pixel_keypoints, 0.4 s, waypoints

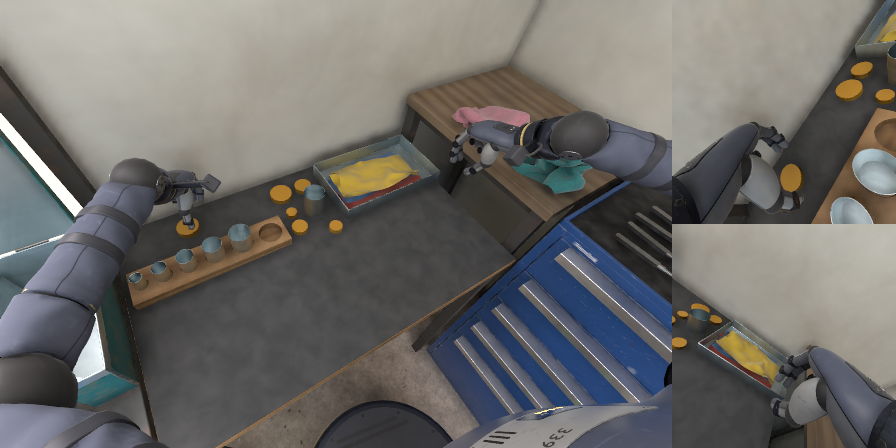R 276 -132 692, -18 44 88, -48 -82 31, 23, tips 15 28 125, 24 66 126, 6 65 125, -10 40 66, -21 39 60. L -318 -32 714, -8 60 80, 11 80 -59, 65, tips 15 -7 124, 24 -86 126, 7 -87 126, -10 -40 66, -21 -39 60. Base. Camera 665, 8 -60 -80

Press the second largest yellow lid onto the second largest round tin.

R660349500632421499619395502t500499500i500500500m500500500r500500500l500500500 L330429540344505539352465531t500500501i500500500m500500500r500500500l499499499 B500500500
